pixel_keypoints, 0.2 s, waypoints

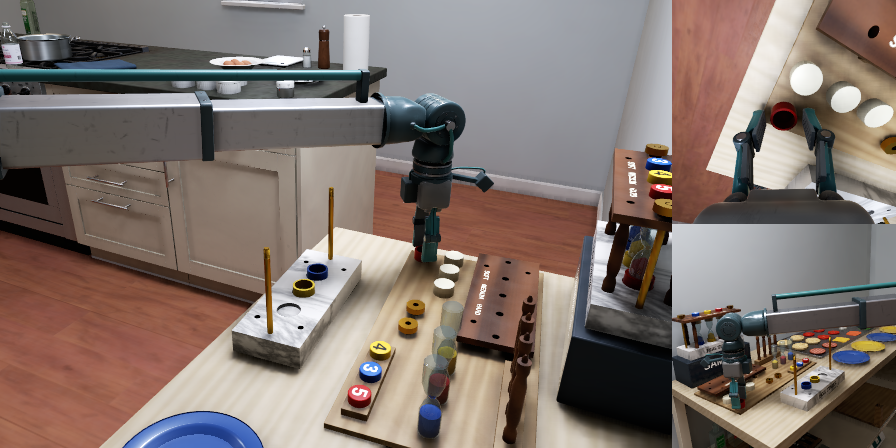R 156 39 979, -1 90 43, 14 43 -89, 46. Base. Camera 488, 1 -90 -43

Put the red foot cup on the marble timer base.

R593439501
